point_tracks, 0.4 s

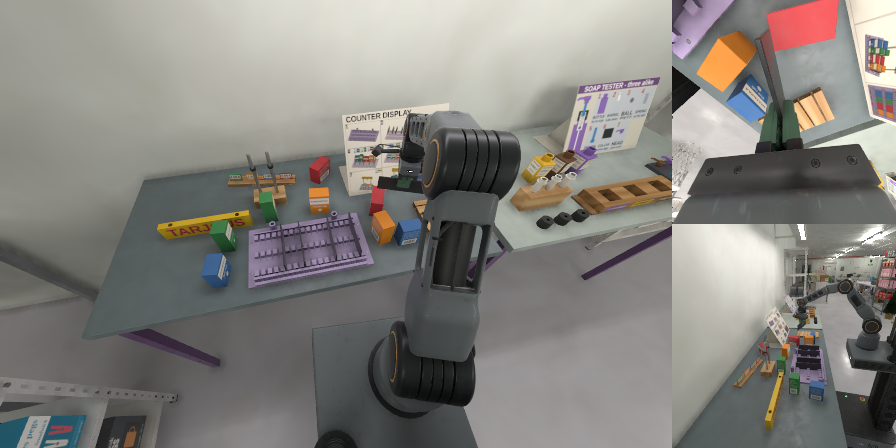R 215 -132 770, 0 61 80, 18 -78 60, 3. Base. Camera 709, 0 -61 -79
0: (411.9, 149.8, 0.674)
1: (402.3, 184.1, 0.763)
2: (402.4, 179.2, 0.777)
base: (0.000, 0.000, 0.000)

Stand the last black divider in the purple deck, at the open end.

0: (374.3, 153.3, 0.634)
1: (367.7, 188.6, 0.724)
2: (370.2, 184.4, 0.735)
